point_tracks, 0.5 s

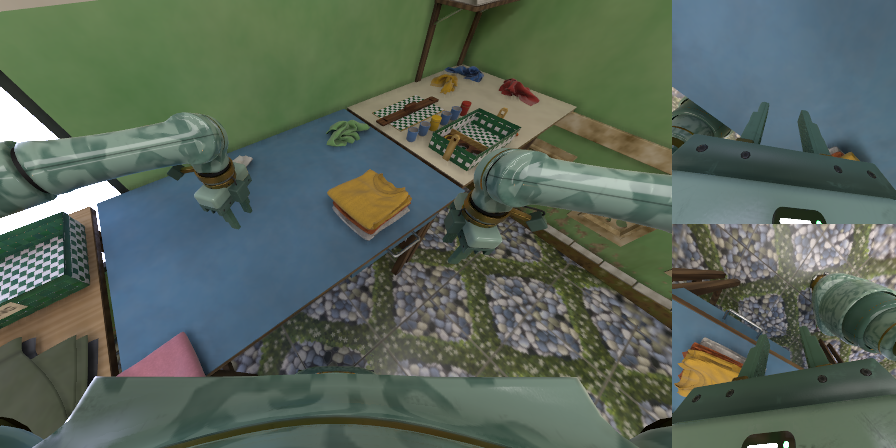R 257 54 498, 0 60 80, -7 80 -59, 43. L -230 -19 544, 0 59 80, 32 -76 56, 42. Base. Head 0 54. Camera 1370, 0 -58 -81
0: (478.6, 213.4, 0.402)
1: (447.5, 235.6, 0.517)
2: (454.2, 260.2, 0.479)
10: (219.4, 177.6, 0.447)
11: (246.9, 205.9, 0.561)
12: (232.6, 224.9, 0.526)
base: (0.000, 0.000, 0.000)
head: (0.001, 0.949)

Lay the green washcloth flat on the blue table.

0: (478.5, 213.4, 0.402)
1: (447.4, 235.6, 0.517)
2: (454.1, 260.2, 0.480)
10: (219.3, 177.7, 0.447)
11: (246.8, 205.9, 0.561)
12: (232.6, 224.9, 0.526)
base: (0.064, -0.039, -0.036)
